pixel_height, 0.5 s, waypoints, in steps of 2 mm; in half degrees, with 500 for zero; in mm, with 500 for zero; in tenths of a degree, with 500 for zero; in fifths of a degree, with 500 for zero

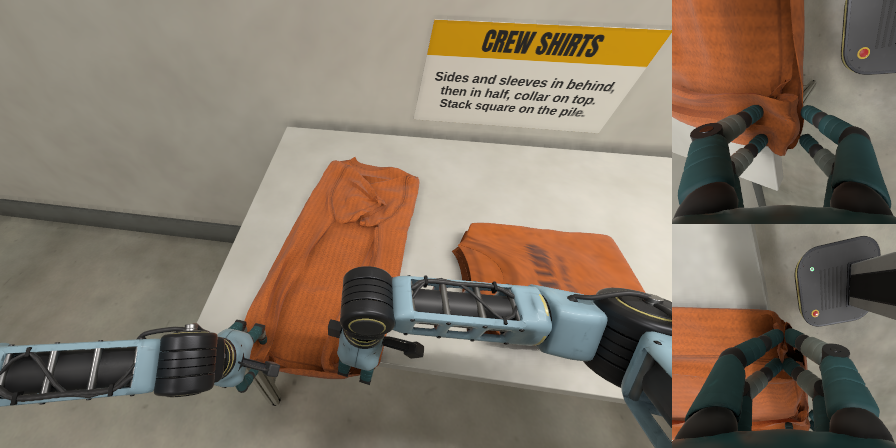R 41 575 180, 0 100 -1, -28 0 -96, 0, tips 18 -8 131, 19 7 132, -19 5 131, -19 -8 131. L -166 605 200, 8 93 35, -21 36 -91, 38, tips 18 25 131, 19 -29 131, -19 -26 131, -19 26 131. Base. Head 6 49. Camera 1414, 0 75 66, 100 0 0

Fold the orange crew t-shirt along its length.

R357359419t500523487i500468478m500470479r500530480 L249349406500500500481t500488500i500509500m500509500r500489500 B500500500
